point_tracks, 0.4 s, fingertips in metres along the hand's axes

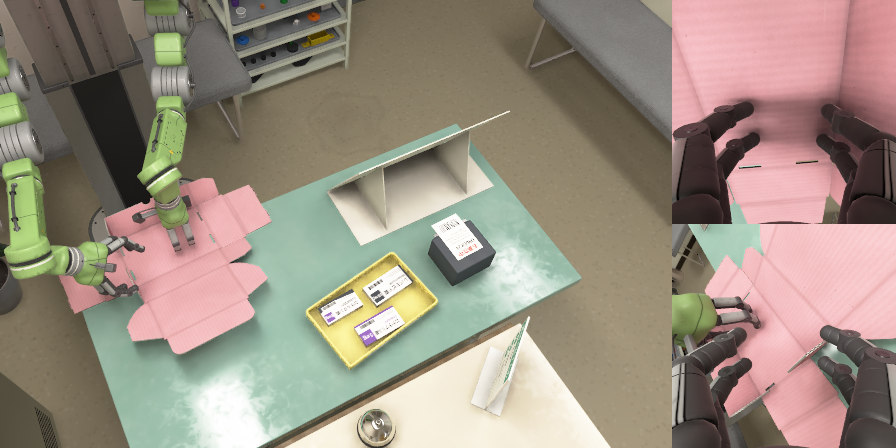R -468 100 1448, 50 14 86, -13 99 -9, 73, tips 18 -45 147, 18 44 146, -18 45 147, -18 -44 147. L -401 19 1622, -5 50 86, -42 -80 44, 67, tips 18 44 146, 18 -38 147, -18 -34 147, -18 45 147. Base. Camera 2266, 3 -53 -85
0: (85.9, 262.2, 1.345)
1: (133.0, 246.6, 1.452)
2: (126.5, 287.2, 1.444)
3 thumb: (0.018, -0.045, 0.147)
4 index: (0.018, 0.044, 0.146)
5 middle: (-0.018, 0.045, 0.147)
6 ring: (-0.018, -0.044, 0.147)
10: (169.5, 206.0, 1.519)
11: (172.7, 217.1, 1.641)
12: (183.3, 244.3, 1.603)
13 thumb: (0.018, 0.044, 0.146)
14 index: (0.018, -0.038, 0.147)
15 middle: (-0.018, -0.034, 0.147)
16 ring: (-0.018, 0.045, 0.147)
base: (0.000, 0.000, 0.000)

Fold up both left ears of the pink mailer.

0: (85.4, 251.9, 1.340)
1: (118.5, 240.8, 1.464)
2: (124.4, 279.4, 1.438)
4 index: (0.018, 0.045, 0.146)
6 ring: (-0.018, -0.045, 0.147)
10: (176.6, 191.8, 1.467)
11: (176.6, 205.1, 1.589)
12: (190.1, 233.9, 1.548)
13 thumb: (0.018, 0.045, 0.146)
14 index: (0.018, -0.044, 0.147)
15 middle: (-0.018, -0.044, 0.147)
16 ring: (-0.018, 0.044, 0.147)
